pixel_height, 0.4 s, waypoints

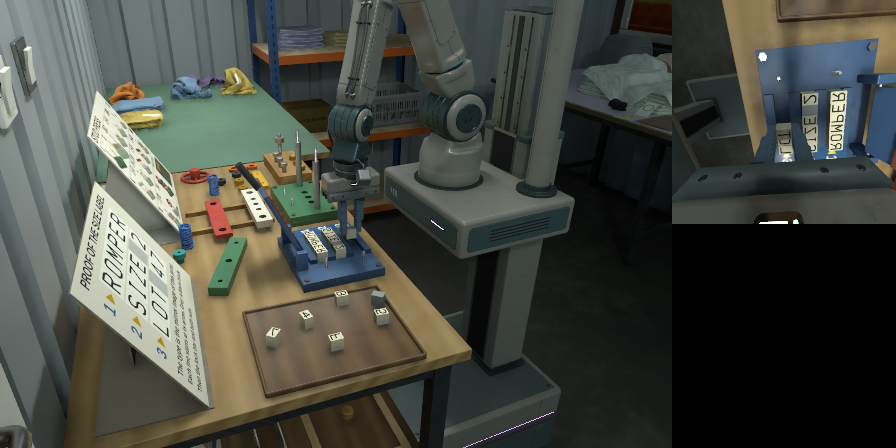R 23 507 974, 0 100 -1, -94 0 -34, 21. Base. Camera 569, -1 46 89, 100 1 0

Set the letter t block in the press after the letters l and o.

R349228055500500500479 B500500500
